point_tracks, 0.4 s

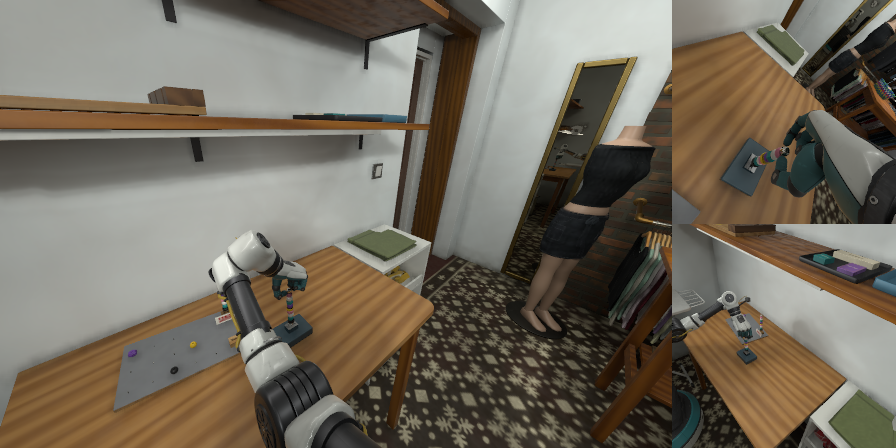R -133 205 682, -3 92 40, 71 -26 66, 10, tips 18 29 106, 18 63 108, 7 45 63, -10 42 56, -22 42 51. Base. Camera 628, 3 -92 -40
0: (287.4, 257.9, 0.634)
1: (285.1, 295.7, 0.672)
2: (293.6, 291.1, 0.692)
3: (0.018, 0.029, 0.106)
4: (0.018, 0.063, 0.108)
5: (0.007, 0.045, 0.063)
6: (-0.010, 0.042, 0.056)
7: (-0.022, 0.042, 0.051)
base: (0.000, 0.000, 0.000)

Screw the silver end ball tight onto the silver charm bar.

0: (287.5, 257.7, 0.635)
1: (288.7, 296.5, 0.669)
2: (290.4, 289.6, 0.697)
3: (0.018, 0.029, 0.107)
4: (0.017, 0.065, 0.108)
5: (0.006, 0.044, 0.072)
6: (-0.010, 0.040, 0.063)
7: (-0.021, 0.040, 0.057)
